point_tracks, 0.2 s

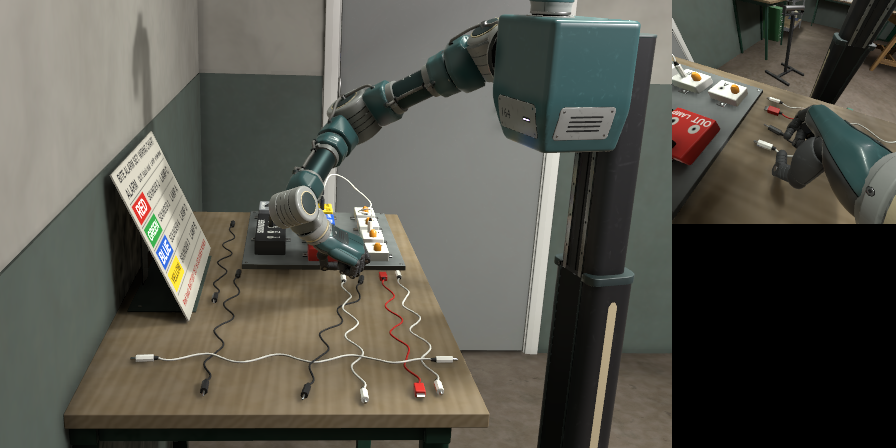R 14 97 1646, -5 71 70, 100 1 6, 9, tips 17 30 107, 18 64 108, 6 44 74, -9 40 66, -21 39 59. Base. Camera 591, 3 -96 -29
0: (345.5, 229.2, 1.561)
1: (334.8, 270.1, 1.645)
2: (348.9, 270.2, 1.647)
3: (0.017, 0.030, 0.107)
4: (0.018, 0.064, 0.108)
5: (0.006, 0.044, 0.074)
6: (-0.009, 0.040, 0.066)
7: (-0.021, 0.039, 0.059)
base: (0.000, 0.000, 0.000)

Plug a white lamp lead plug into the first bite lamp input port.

0: (344.9, 229.2, 1.577)
1: (337.5, 269.9, 1.661)
2: (347.8, 269.7, 1.662)
3: (0.017, 0.035, 0.107)
4: (0.018, 0.058, 0.108)
5: (0.006, 0.044, 0.075)
